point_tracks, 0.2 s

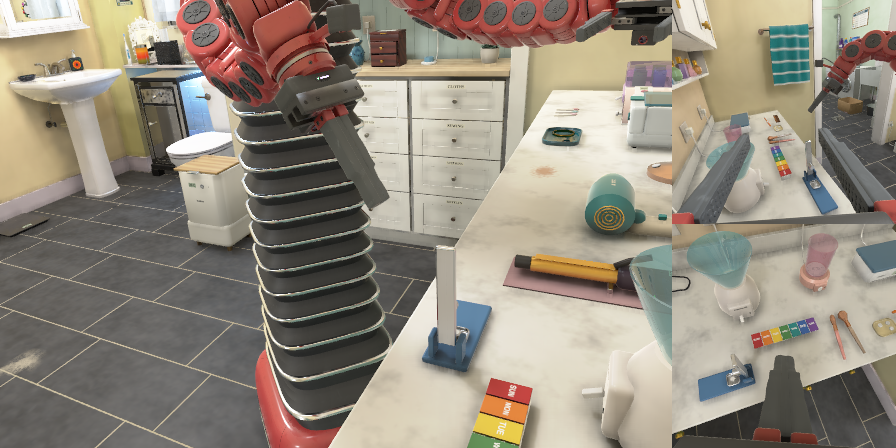R 39 -31 535, 48 87 -10, -76 35 -55, 0. L 363 -244 666, -67 45 -59, -72 -22 65, 80. Camera 457, -8 -91 -41
0: (317.3, 93.7, 0.547)
1: (380.0, 189.8, 0.541)
2: (366.0, 196.0, 0.530)
10: (649.7, 11.3, 0.736)
11: (579.4, 32.2, 0.699)
12: (664.2, 31.0, 0.633)

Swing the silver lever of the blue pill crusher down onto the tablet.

0: (350.1, 130.8, 0.567)
1: (415.2, 221.0, 0.552)
2: (402.5, 227.4, 0.541)
10: (649.8, 11.0, 0.736)
11: (579.5, 32.0, 0.699)
12: (664.4, 30.6, 0.633)
